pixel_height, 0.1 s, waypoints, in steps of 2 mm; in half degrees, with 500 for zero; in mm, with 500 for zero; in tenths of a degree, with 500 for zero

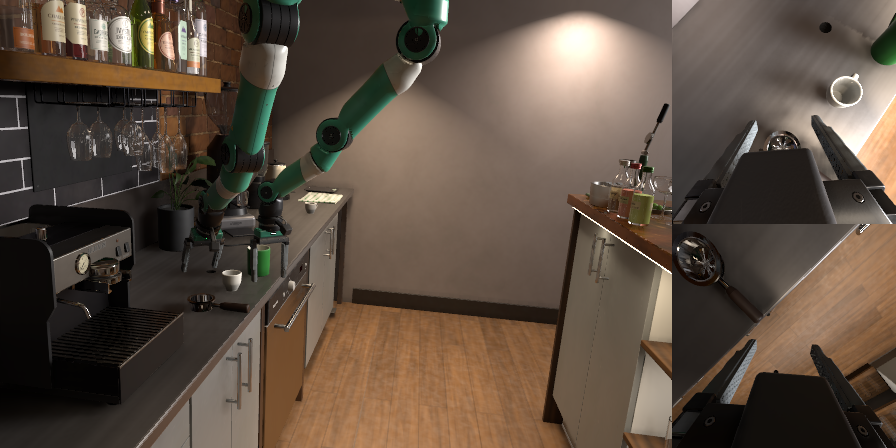R -166 489 1442, 0 100 0, 84 0 55, 80. L -376 486 1494, -26 88 40, 84 0 54, 80. Base. Camera 1471, 1 22 97, 100 -5 0

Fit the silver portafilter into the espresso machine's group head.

R268274491500500500500 L199264492500500500500 B530447566
